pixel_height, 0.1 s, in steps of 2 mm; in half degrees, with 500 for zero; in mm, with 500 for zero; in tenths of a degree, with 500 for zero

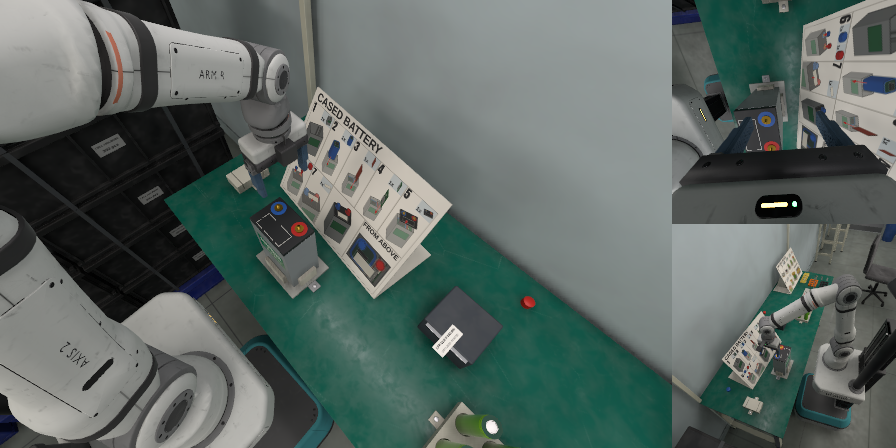R -107 493 405, 0 100 0, 75 0 66, 90. Base. Camera 1537, 0 86 51, 100 0 0

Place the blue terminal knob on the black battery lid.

R285150528500502500500 B500500500
